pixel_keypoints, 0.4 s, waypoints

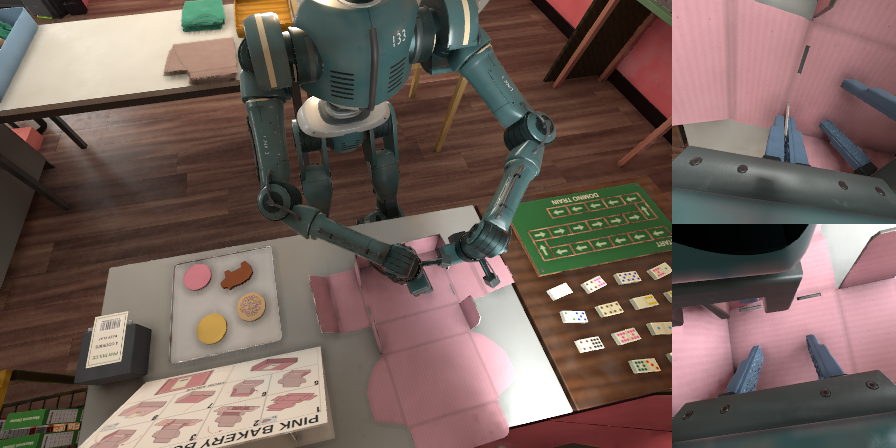R 236 147 848, 48 32 82, 28 83 -49, 59. L 300 95 841, -5 31 95, -96 24 -13, 3. Base. Camera 831, -1 -49 -87

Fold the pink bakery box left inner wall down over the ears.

R572566512578558513591601509 L628537509599557505617548511 B500500500
